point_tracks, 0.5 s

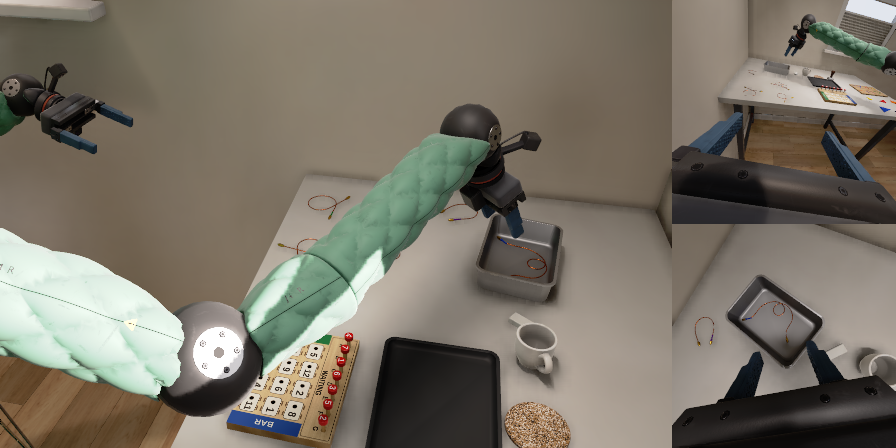R 284 -7 1022, 42 60 68, 48 49 -73, 60. L -463 -185 1221, 91 40 -11, -34 56 -75, 110. Camera 719, 0 -83 -56
0: (483.8, 172.5, 0.940)
1: (485.5, 207.8, 1.051)
2: (517.7, 230.6, 0.993)
10: (58.0, 110.2, 1.235)
11: (87.8, 147.4, 1.172)
12: (127.5, 118.9, 1.271)

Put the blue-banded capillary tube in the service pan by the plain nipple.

0: (482.5, 171.0, 0.937)
1: (484.0, 206.7, 1.048)
2: (516.2, 229.6, 0.989)
10: (58.6, 110.4, 1.236)
11: (88.3, 147.6, 1.174)
12: (128.1, 119.0, 1.272)
